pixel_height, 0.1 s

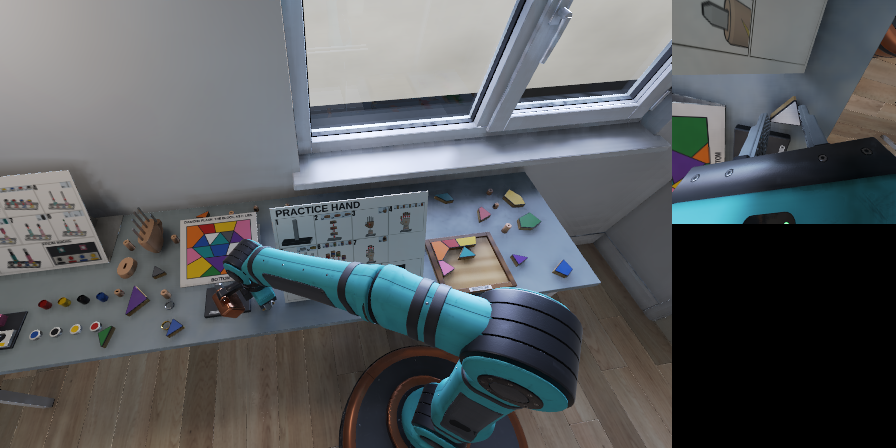R -199 868 346, 0 100 0, 59 0 -81, 40. Camera 898, 1 82 58, 100 -1 0

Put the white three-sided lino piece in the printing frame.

R262295054500500500497
